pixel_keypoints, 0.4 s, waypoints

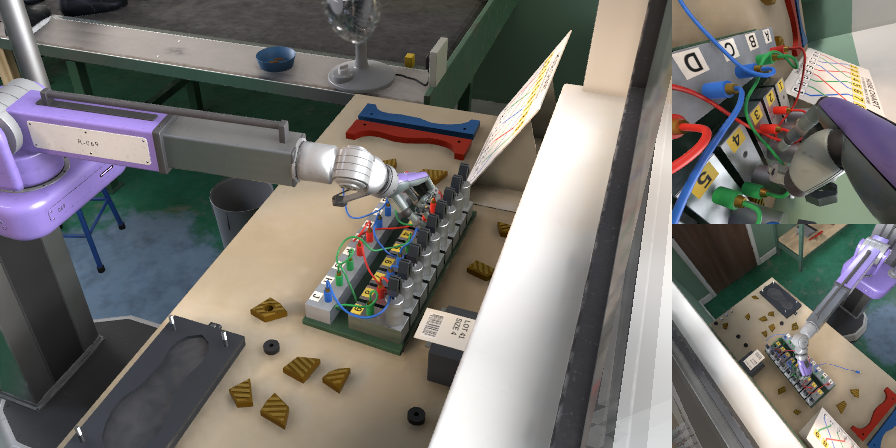R 180 -11 1432, 59 75 29, 38 -58 73, 3, tips 15 32 122, 16 64 122, 6 37 87, -8 32 78, -18 33 71. Base. Camera 962, -4 -79 -61

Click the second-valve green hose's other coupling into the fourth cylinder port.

R555425501587496502590489499t500501500i499499500m500499500r500500499l501500500 B500500500
